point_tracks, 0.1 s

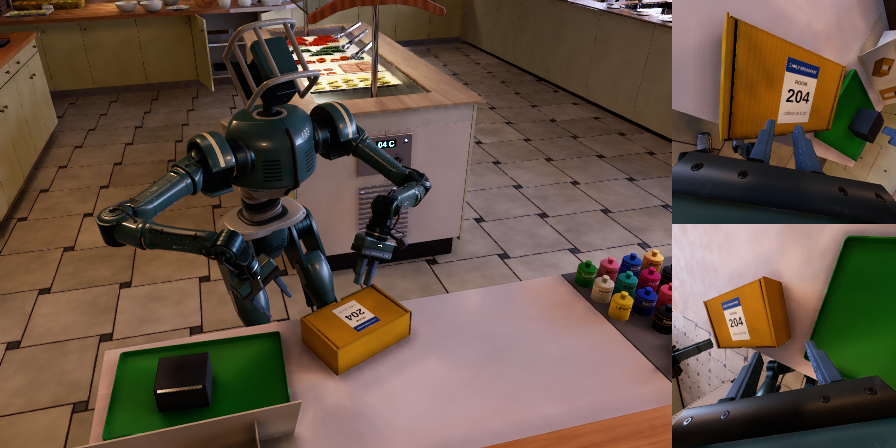R -145 194 1361, 47 69 55, -69 68 -27, 60. L 72 154 1509, -29 96 7, -75 -18 -64, 25. Base. Camera 1790, -2 -87 -50
0: (248.7, 270.4, 1.295)
1: (287.4, 290.4, 1.372)
2: (264.1, 313.8, 1.351)
10: (374.6, 237.5, 1.501)
11: (355.6, 278.6, 1.495)
12: (367.6, 280.6, 1.524)
base: (0.000, 0.000, 0.000)

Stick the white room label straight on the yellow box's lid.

0: (248.6, 270.5, 1.296)
1: (287.2, 290.6, 1.372)
2: (263.9, 313.9, 1.351)
10: (386.7, 226.5, 1.525)
11: (363.1, 265.9, 1.508)
12: (383.8, 269.9, 1.559)
